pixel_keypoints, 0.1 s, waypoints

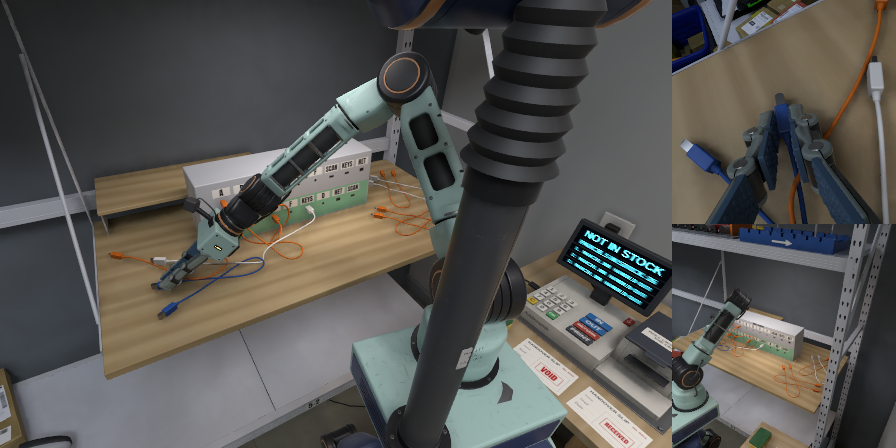R -364 120 801, -74 64 18, -27 -54 80, 12. Camera 583, 4 -83 -56

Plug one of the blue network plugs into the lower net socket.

R376532475338590482339581471
